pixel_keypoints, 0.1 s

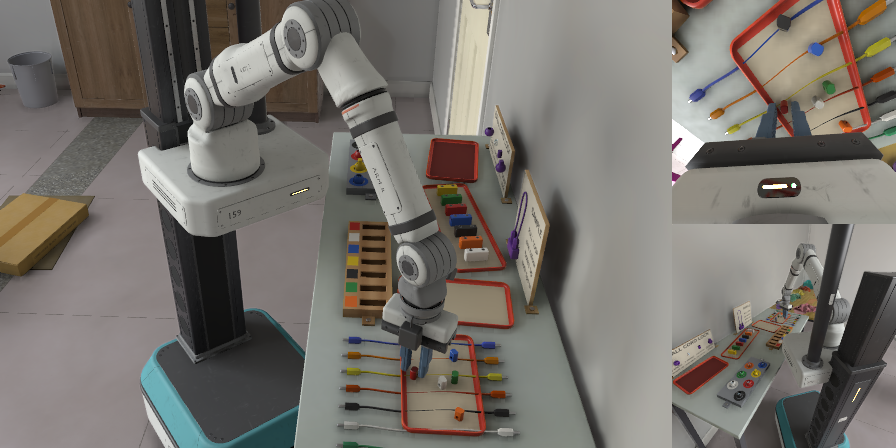R 131 236 1112, -1 83 56, 87 29 -41, 20. Base. Camera 846, 0 -83 -56

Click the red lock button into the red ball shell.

R583630502566704502588718502 B500500500
